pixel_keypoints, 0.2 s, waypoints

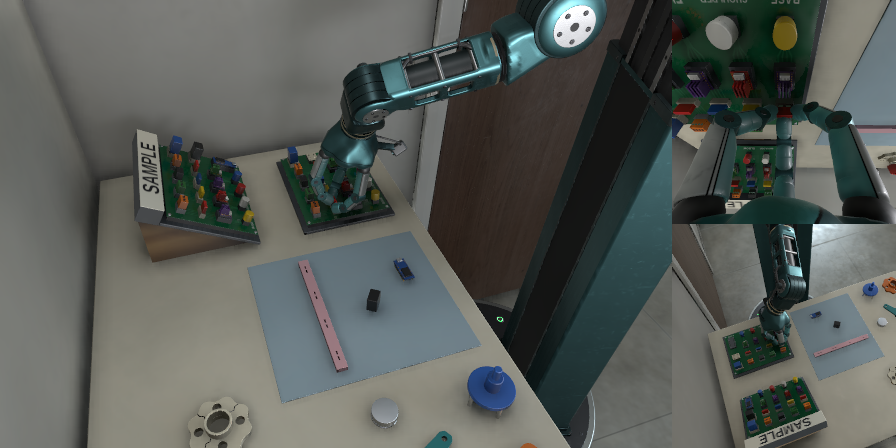R -11 -42 896, -31 76 57, -19 53 -82, 6, tips 0 -16 152, 15 9 151, -1 1 145. Base. Camera 1370, 0 -74 -67

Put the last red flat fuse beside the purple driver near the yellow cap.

R516380504495461501492470507t501520490i481479485m502500498 B500500500
